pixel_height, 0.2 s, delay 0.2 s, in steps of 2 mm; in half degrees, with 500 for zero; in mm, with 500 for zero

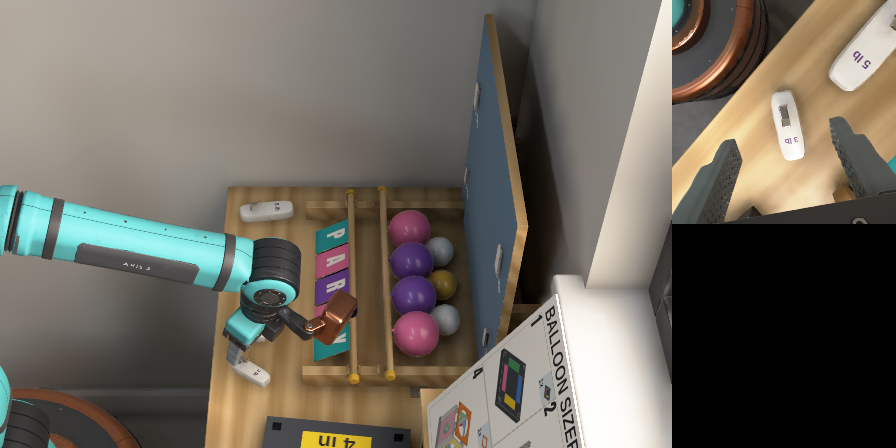R -132 1469 1102, -21 97 15, 58 0 82, 67. Camera 2358, 1 73 68, 100 -1 0

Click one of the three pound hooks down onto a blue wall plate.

R247352432500500500482
